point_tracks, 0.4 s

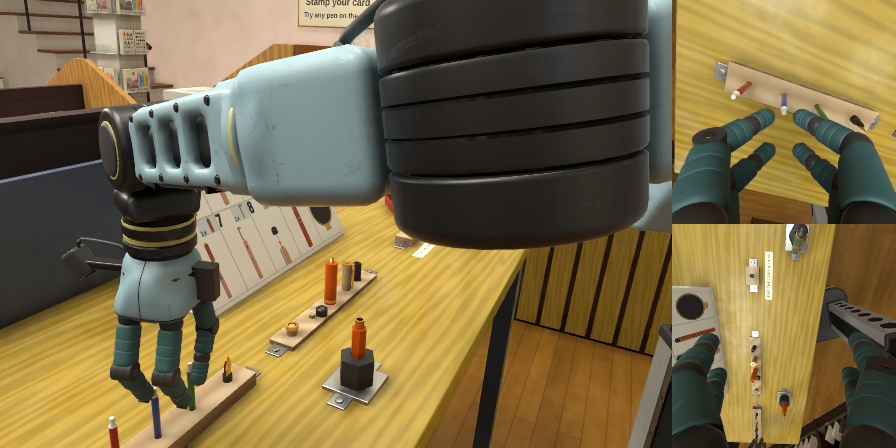R 210 -234 874, -4 94 34, 91 18 -38, 112, tips 19 -66 131, 19 66 131, -19 66 131, -19 -66 131. L -154 146 491, -4 94 34, 18 -33 93, 15, tips 19 16 131, 19 -16 131, -19 -16 131, -19 16 131. Base. Camera 397, 4 -94 -34
0: (470.1, 4.7, 0.833)
1: (422.5, 79.7, 0.899)
2: (501.5, 85.6, 0.848)
3: (0.019, -0.066, 0.131)
4: (0.019, 0.066, 0.131)
5: (-0.019, 0.066, 0.131)
6: (-0.019, -0.066, 0.131)
10: (161.7, 261.4, 0.451)
11: (179.7, 367.7, 0.508)
12: (161.9, 390.5, 0.475)
13: (0.019, 0.016, 0.131)
14: (0.019, -0.016, 0.131)
15: (-0.019, -0.016, 0.131)
16: (-0.019, 0.016, 0.131)
base: (0.000, 0.000, 0.000)

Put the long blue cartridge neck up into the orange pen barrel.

0: (470.1, 4.7, 0.833)
1: (422.4, 79.7, 0.899)
2: (501.4, 85.6, 0.848)
10: (162.1, 274.1, 0.455)
11: (179.7, 378.3, 0.512)
12: (162.3, 401.3, 0.479)
13: (0.019, 0.015, 0.131)
